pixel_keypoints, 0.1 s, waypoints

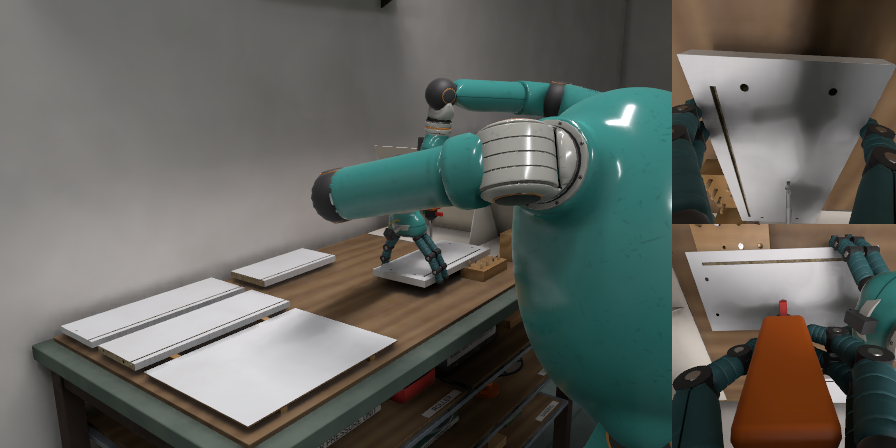R 223 -65 1429, -5 95 30, -63 20 -75, 35, tips 0 -26 145, 12 26 146, -12 26 146. L 174 103 1391, 15 92 36, -75 -13 65, 126, tips 0 77 144, 12 -78 145, -12 -77 145. Base. Camera 480, -3 -97 -24

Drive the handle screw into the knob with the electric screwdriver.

R599383501597457497589462505t500533485i500471489m500472490 L569493500550558498601574502t500486505i500511504m500510504 B500501500
